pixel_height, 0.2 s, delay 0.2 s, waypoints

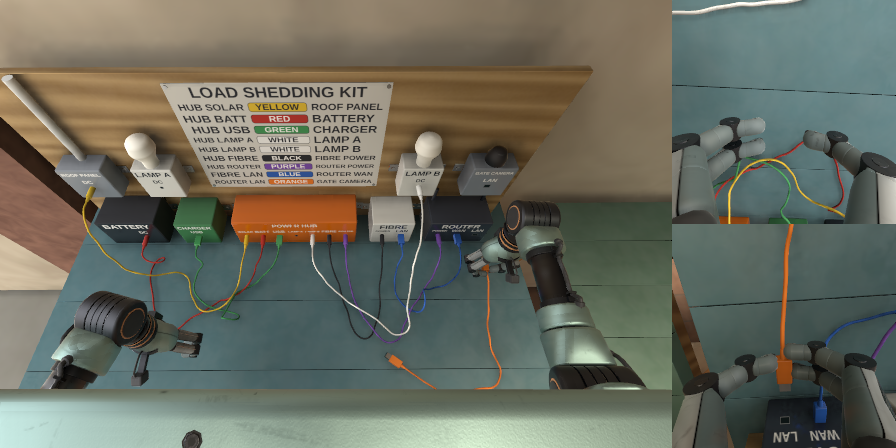R 370 765 331, -1 100 -3, -100 -1 0, 7, tips 0 -14 129, 12 8 129, -12 13 130. L -340 740 141, 0 100 0, -100 0 0, 36, tips 0 27 129, 12 -26 130, -12 -26 130. Base. Head 0 58. Camera 817, 0 85 52, 100 0 0

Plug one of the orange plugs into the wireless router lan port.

R476257033500501499493t500519487i500487492m500485491 L175348077501500500501t500500500i500499500m500499500 B500500500 E499499
